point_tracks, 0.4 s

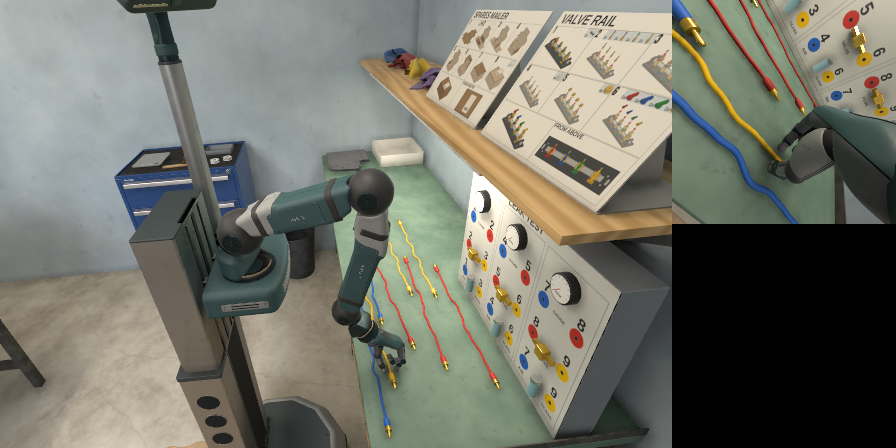R 156 409 1036, 9 96 27, 99 -12 9, 9, tips 15 30 125, 15 64 125, 6 44 74. Base. Camera 909, -6 -85 -52
0: (387.5, 329.5, 1.004)
1: (384.7, 367.5, 1.035)
2: (394.7, 365.9, 1.037)
3: (0.015, 0.030, 0.125)
4: (0.015, 0.064, 0.125)
5: (0.006, 0.044, 0.074)
base: (0.000, 0.000, 0.000)

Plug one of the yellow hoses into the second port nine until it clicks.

0: (384.2, 328.1, 1.017)
1: (386.5, 368.0, 1.035)
2: (393.1, 366.1, 1.039)
3: (0.016, 0.039, 0.125)
4: (0.016, 0.055, 0.126)
5: (0.006, 0.044, 0.075)
